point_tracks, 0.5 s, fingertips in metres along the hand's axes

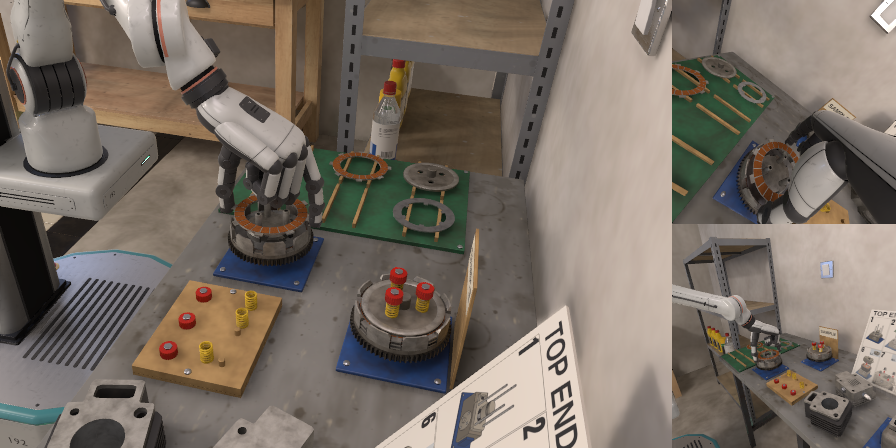R -97 -22 888, -5 83 55, 98 15 -15, 80, tips 23 -2 176, 21 135 178, 9 64 89, -14 61 80, -31 59 72. Camera 1374, 5 -83 -56
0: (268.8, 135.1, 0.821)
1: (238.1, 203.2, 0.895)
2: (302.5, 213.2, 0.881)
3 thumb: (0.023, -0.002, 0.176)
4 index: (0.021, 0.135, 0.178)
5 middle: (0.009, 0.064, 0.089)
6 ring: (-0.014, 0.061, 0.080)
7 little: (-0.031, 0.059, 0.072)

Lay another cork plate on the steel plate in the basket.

0: (269.4, 137.0, 0.824)
1: (243.3, 205.5, 0.897)
2: (297.7, 214.1, 0.884)
3 thumb: (0.022, 0.013, 0.177)
4 index: (0.022, 0.121, 0.180)
6 ring: (-0.014, 0.062, 0.079)
7 little: (-0.030, 0.059, 0.073)
